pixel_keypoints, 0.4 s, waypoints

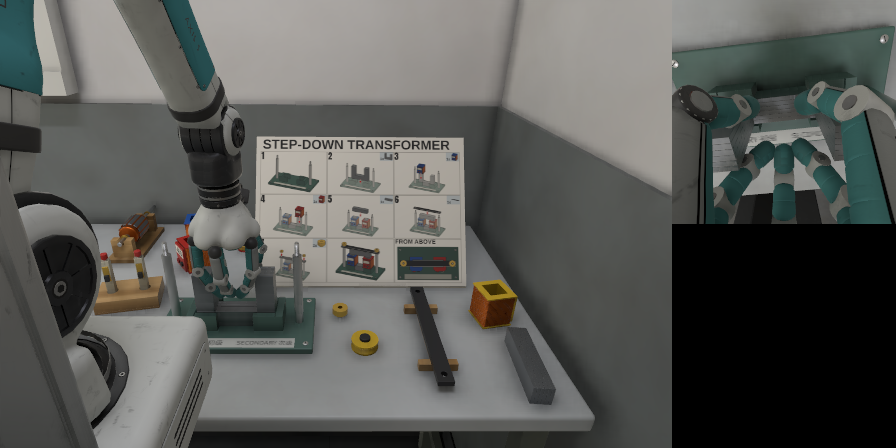R -167 101 696, 0 90 43, 50 37 -78, 29, tips 0 -46 146, 37 -23 146, 9 11 149, -4 5 146, -16 -4 148. Base. Camera 486, 1 -90 -43

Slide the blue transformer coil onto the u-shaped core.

R383448467388544473399566465t500503500i497506500m500501498r497505500l499500498 B500500500
